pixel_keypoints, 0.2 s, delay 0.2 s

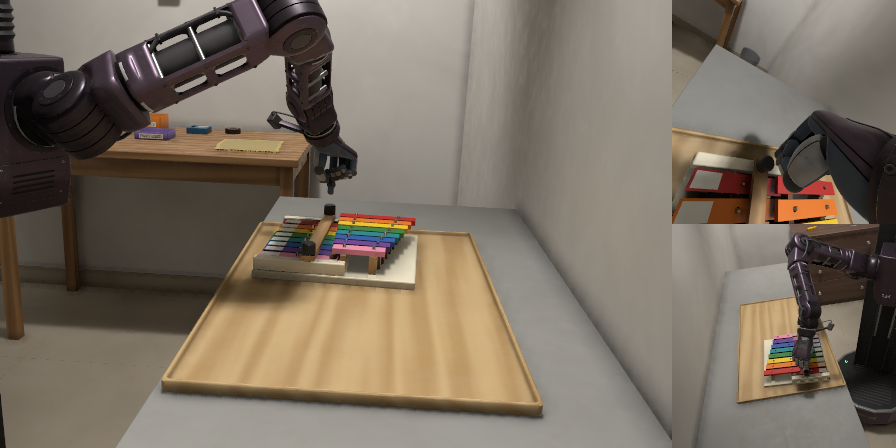R -11 -66 1338, -4 96 28, 54 -21 81, 0, tips 19 39 68, 14 44 106, 5 37 63, -8 33 58, -18 32 52. Base. Camera 401, 4 -96 -27

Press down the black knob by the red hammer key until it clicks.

R497363502t499498499i501496499m500500500r500500497l500500499 B500500500
